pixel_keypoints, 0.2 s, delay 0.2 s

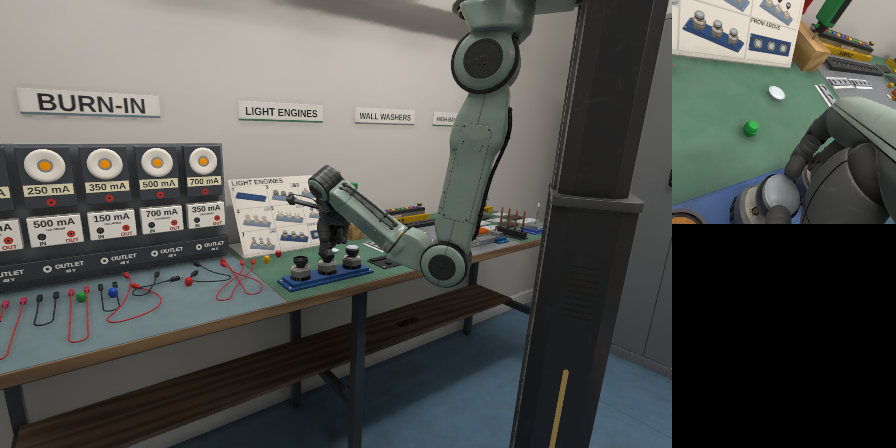R -23 87 1122, -7 96 27, 30 -24 92, 17, tips 22 30 129, 23 80 131, 8 54 76, -14 51 67. Base. Camera 1233, 2 -97 -24

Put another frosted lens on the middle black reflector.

R494484500488546497493539504t500498500i501503500m500500501r500500501
